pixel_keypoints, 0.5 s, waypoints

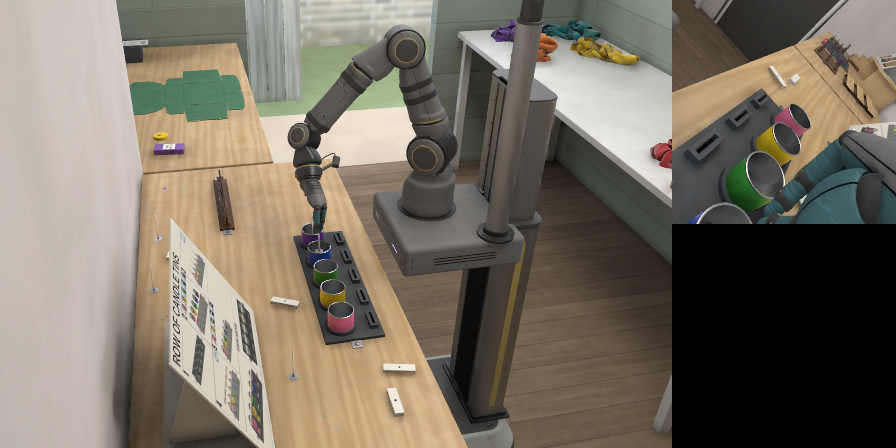R -41 8 1615, 0 88 47, 21 46 -86, 0, tips 13 33 105, 14 45 106, 5 37 61. Base. Camera 971, 1 -85 -53

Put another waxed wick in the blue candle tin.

R481450509t500503500i500497499m500500500 B500500500
